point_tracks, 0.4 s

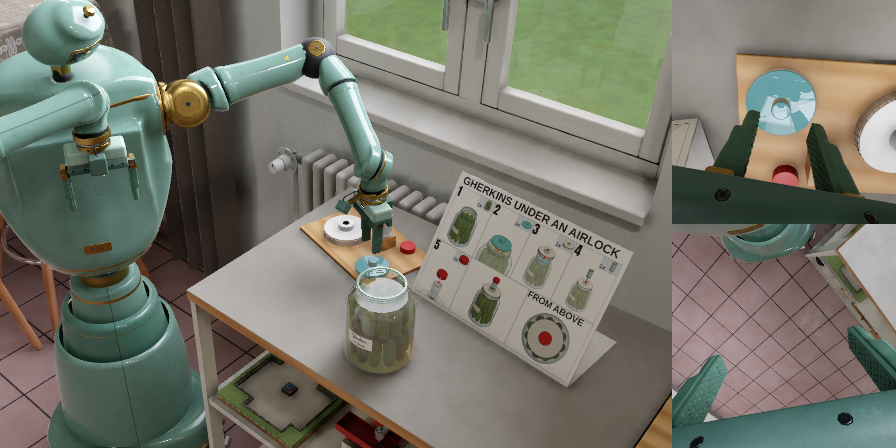R -460 -52 1565, 0 82 57, 94 -19 28, 110. L 83 42 1844, 1 82 57, -41 -52 75, 44. Base. Camera 1177, 0 -82 -57
0: (92.9, 143.8, 1.496)
1: (69.4, 202.8, 1.547)
2: (136.5, 191.0, 1.583)
10: (371.4, 197.8, 1.775)
11: (364.3, 233.8, 1.868)
12: (376.4, 248.4, 1.820)
base: (0.000, 0.000, 0.000)

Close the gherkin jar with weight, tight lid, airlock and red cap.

0: (92.9, 143.8, 1.496)
1: (69.3, 202.8, 1.547)
2: (136.4, 191.0, 1.583)
10: (373.6, 207.6, 1.789)
11: (366.5, 242.9, 1.881)
12: (378.5, 257.5, 1.834)
